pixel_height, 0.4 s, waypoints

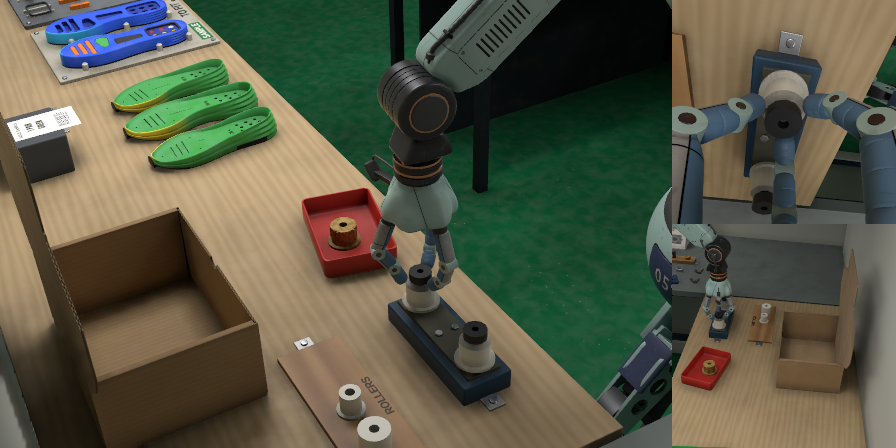R 59 785 1000, 0 100 0, 99 0 12, 34, tips 0 -25 147, 22 13 147, -22 13 146. Camera 876, -4 57 82, 100 7 0

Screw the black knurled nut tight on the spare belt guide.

R419270090500503500477t500505500i494496500m505497500
